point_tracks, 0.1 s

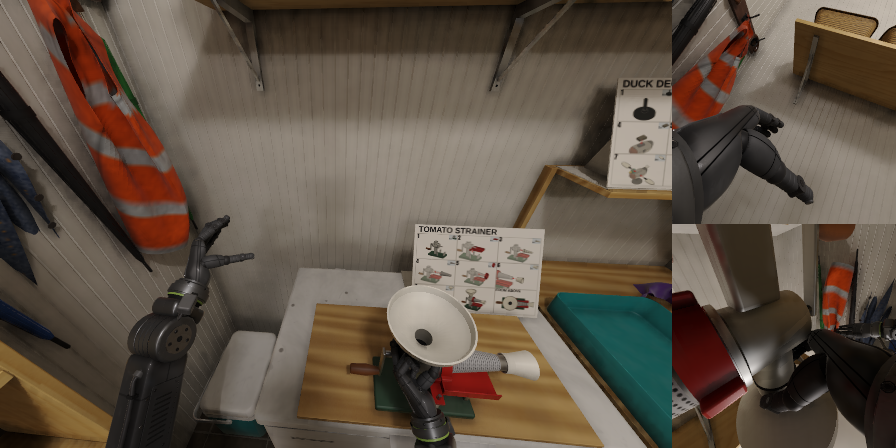R 175 242 460, 39 -90 17, -82 -27 50, 54, tips 15 5 105, 20 72 105, 6 71 105, -8 36 47, -18 35 43. L -211 30 476, 69 -40 61, 61 77 -18, 81, tips 13 10 103, 18 -89 104, 3 -90 105, -11 -90 102, -24 -88 86. Base. Camera 684, 0 -84 -54
0: (400.0, 401.7, 0.439)
1: (439.2, 351.0, 0.441)
2: (402.8, 331.9, 0.478)
3: (0.015, 0.005, 0.105)
4: (0.020, 0.072, 0.105)
5: (0.006, 0.071, 0.105)
6: (-0.008, 0.036, 0.047)
7: (-0.018, 0.035, 0.043)
10: (172.2, 265.8, 0.403)
11: (248.6, 255.8, 0.467)
12: (223.7, 218.6, 0.485)
13: (0.013, 0.010, 0.103)
14: (0.018, -0.089, 0.104)
15: (0.003, -0.090, 0.105)
16: (-0.011, -0.090, 0.102)
17: (-0.024, -0.088, 0.086)
base: (0.000, 0.000, 0.000)

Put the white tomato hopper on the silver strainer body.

0: (397.0, 413.9, 0.428)
1: (438.1, 362.3, 0.428)
2: (399.1, 341.0, 0.466)
3: (0.014, 0.003, 0.105)
4: (0.020, 0.074, 0.105)
5: (0.006, 0.074, 0.105)
10: (171.8, 266.0, 0.402)
11: (248.5, 256.0, 0.466)
12: (223.5, 218.7, 0.484)
